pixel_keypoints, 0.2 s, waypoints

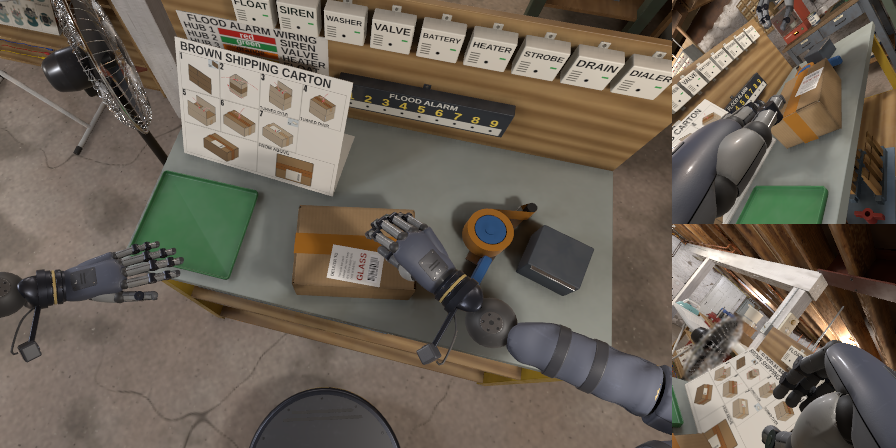R 75 32 742, -50 -24 83, -47 -74 -49, 26, tips 15 26 124, 21 67 125, 4 67 125, -13 68 121, -27 70 109. L -373 127 829, 36 23 90, -87 43 24, 30, tips 55 -104 75, 27 -144 97, 4 -153 102, -18 -145 98, -40 -123 85. Base. Camera 992, -1 -37 -93

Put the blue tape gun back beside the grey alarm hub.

R589559500549542502537511498t500499500i500500500m499500500r500500500l500500500 L256586500301602499319588501i500500500m500500501r500500500l500500501 B500500499
